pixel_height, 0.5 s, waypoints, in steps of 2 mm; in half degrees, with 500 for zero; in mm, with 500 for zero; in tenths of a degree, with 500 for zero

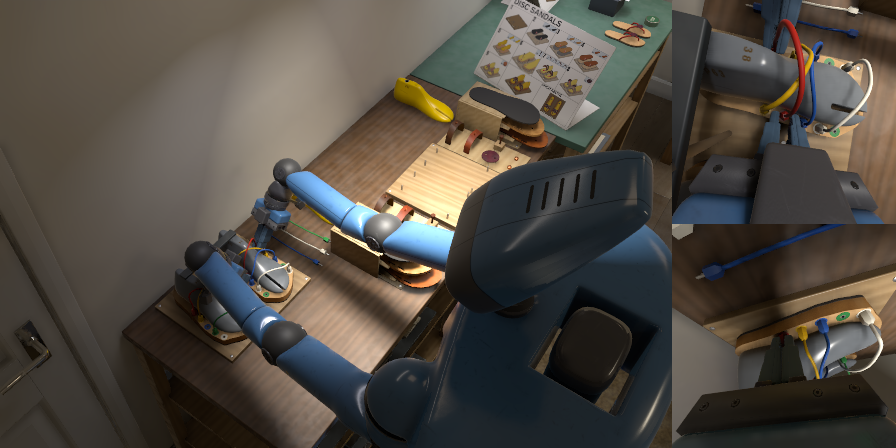R -205 1396 1172, -37 84 -40, 74 0 -68, 5. L -245 1410 1071, 31 87 39, 81 -2 -59, 16. Base. Camera 2285, 0 75 67, 100 0 0

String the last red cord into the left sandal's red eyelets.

R260251430501500496502 L241276437 B500500500
